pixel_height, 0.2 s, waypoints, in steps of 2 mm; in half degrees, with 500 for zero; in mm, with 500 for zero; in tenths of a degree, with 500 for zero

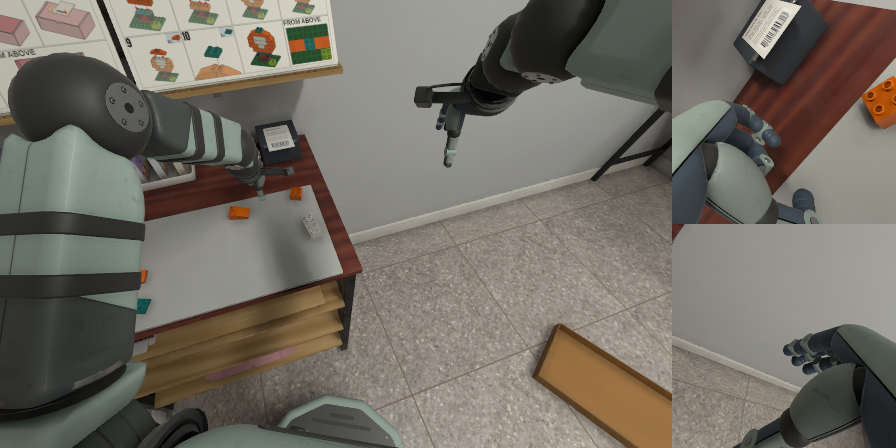R 183 294 400, 0 100 0, 14 0 99, 81, tips 13 -10 103, 18 89 104, 3 90 105, -11 90 102. L -190 526 515, 1 100 -2, 27 -2 -96, 29, tips 13 -11 91, 13 -68 92, 5 -37 62, -8 -34 55. Base. Camera 1398, 0 79 61, 100 0 0

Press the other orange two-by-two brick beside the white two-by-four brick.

R444141552500500500500 L281186430500523499501t500501500i500500500m500500500r500500500 B500500500
